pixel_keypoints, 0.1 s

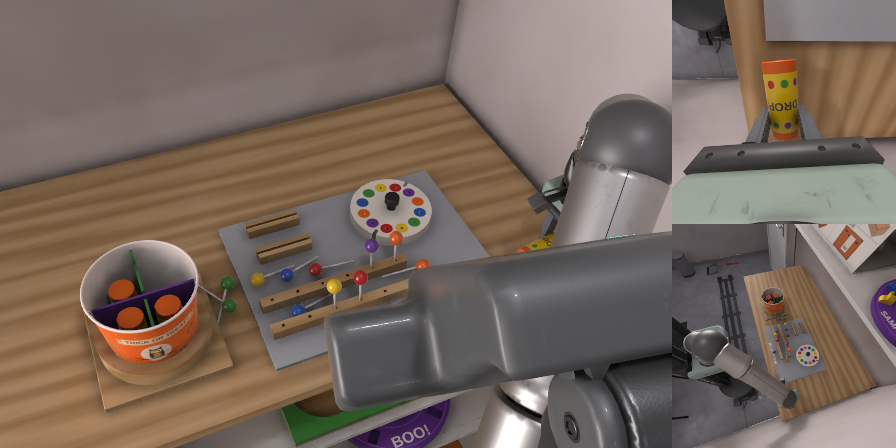R 387 35 1185, -6 64 77, -47 -70 54, 38. Camera 944, 3 -67 -74

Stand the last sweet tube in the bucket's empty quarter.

R739465481727538495708507487
